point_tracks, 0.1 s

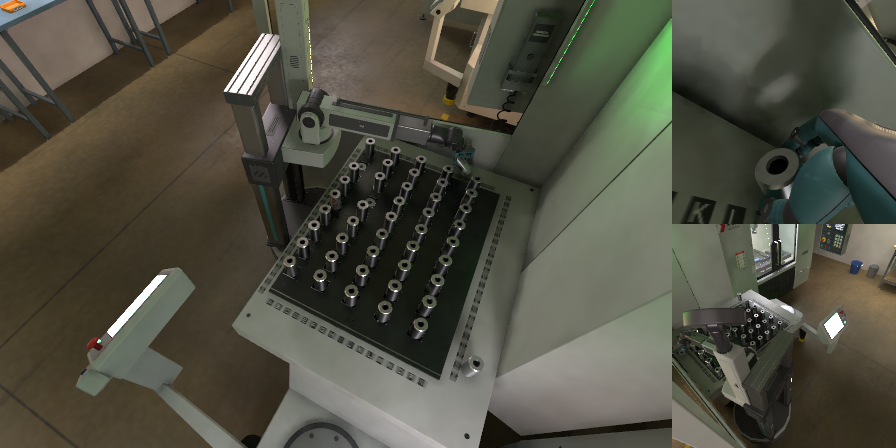R 585 -294 1618, 14 67 73, 72 -57 39, 40, tips 16 18 122, 24 72 123, 6 74 123, -8 29 64, -17 31 57. Base. Camera 1216, 0 -56 -83
0: (462.1, 139.4, 1.531)
1: (455.0, 164.1, 1.607)
2: (462.4, 157.8, 1.630)
3: (0.016, 0.018, 0.122)
4: (0.024, 0.072, 0.123)
5: (0.006, 0.074, 0.123)
6: (-0.008, 0.029, 0.064)
7: (-0.017, 0.031, 0.057)
base: (0.000, 0.000, 0.000)

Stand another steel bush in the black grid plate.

0: (467.6, 139.9, 1.510)
1: (458.9, 163.0, 1.595)
2: (464.4, 158.2, 1.612)
3: (0.019, 0.050, 0.112)
4: (0.022, 0.057, 0.120)
5: (0.005, 0.058, 0.117)
6: (-0.008, 0.029, 0.063)
7: (-0.016, 0.031, 0.058)
